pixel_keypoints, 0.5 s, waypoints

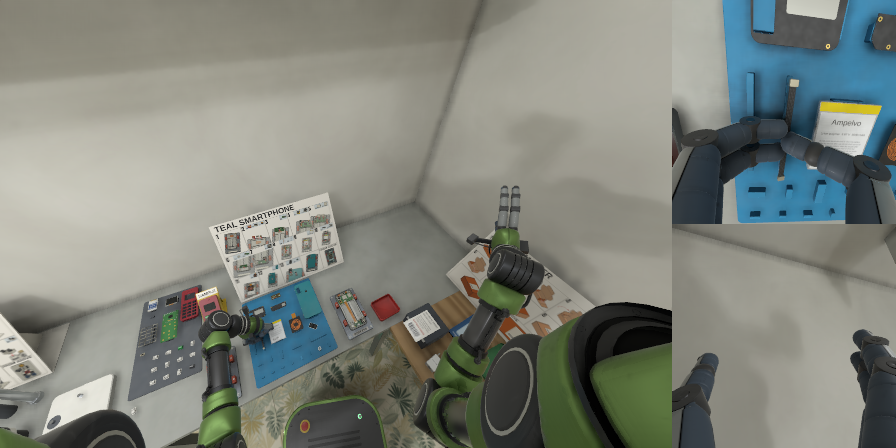R 470 -40 628, 34 -81 48, -33 -58 -74, 126, tips 0 -75 146, 12 74 147, -12 74 147. L -293 438 874, 7 65 75, 91 -36 23, 0, tips 0 6 128, 12 -6 130, -12 -6 130. Base. Camera 1707, 0 -68 -73

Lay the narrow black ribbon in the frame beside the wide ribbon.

R667532500t500500500i500500500m500500500 L413649488426663489421666489t500500499i500501499m500501499 B500500500
